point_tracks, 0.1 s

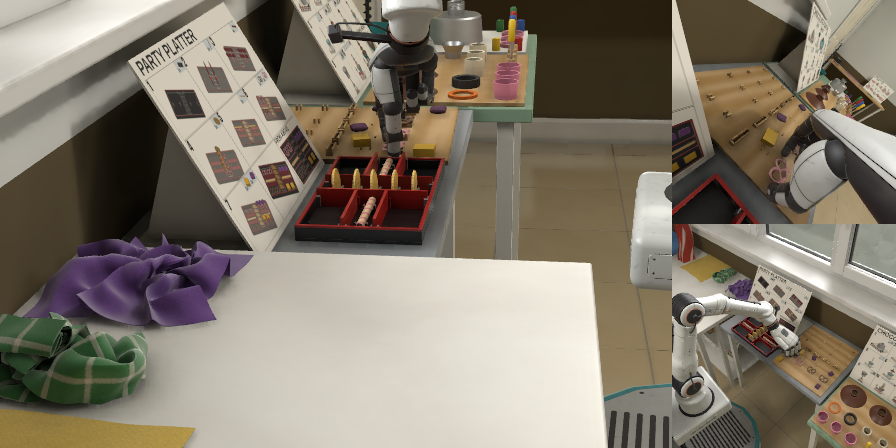R 90 -140 1789, 5 93 36, -7 -36 93, 31, tips 21 30 177, 22 103 178, 9 62 105, -14 57 94, -30 55 85. Base. Camera 1266, -4 -93 -35
0: (387.7, 65.8, 1.746)
1: (391.6, 142.3, 1.766)
2: (388.0, 133.2, 1.813)
3: (0.021, 0.030, 0.177)
4: (0.022, 0.103, 0.178)
5: (0.009, 0.062, 0.105)
6: (-0.014, 0.057, 0.094)
7: (-0.030, 0.055, 0.085)
base: (0.000, 0.000, 0.000)

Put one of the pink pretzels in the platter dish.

0: (388.3, 66.9, 1.746)
1: (392.2, 143.2, 1.766)
2: (388.5, 134.4, 1.813)
3: (0.021, 0.032, 0.176)
5: (0.008, 0.062, 0.105)
